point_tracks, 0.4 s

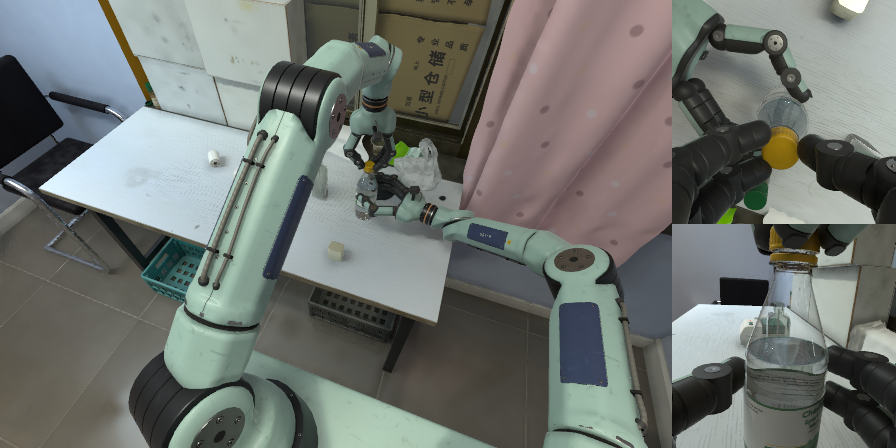R 99 -102 1020, -84 -39 37, 54 -66 52, 52, tips 0 -37 176, 15 38 178, -15 38 178. L 91 -171 937, 0 62 79, -99 9 -7, 19, tips 0 21 176, 15 -19 177, -15 -21 177. Camera 853, 0 -62 -78
0: (404.2, 203.8, 0.975)
1: (361.8, 196.7, 1.001)
2: (373.5, 182.1, 1.038)
3: (0.000, -0.037, 0.176)
4: (0.015, 0.038, 0.178)
5: (-0.015, 0.038, 0.178)
10: (371.4, 124.8, 0.842)
11: (361.0, 161.9, 0.935)
12: (374.8, 160.8, 0.938)
13: (0.000, 0.021, 0.176)
14: (0.015, -0.019, 0.177)
15: (-0.015, -0.021, 0.177)

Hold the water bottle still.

0: (404.2, 203.6, 0.974)
1: (363.0, 194.9, 1.004)
2: (372.2, 183.3, 1.033)
3: (0.000, -0.006, 0.165)
4: (0.015, 0.013, 0.171)
5: (-0.015, 0.012, 0.171)
10: (371.1, 125.2, 0.847)
11: (364.0, 160.1, 0.945)
12: (371.2, 163.6, 0.936)
13: (0.000, -0.006, 0.163)
14: (0.015, 0.002, 0.169)
15: (-0.015, 0.004, 0.167)
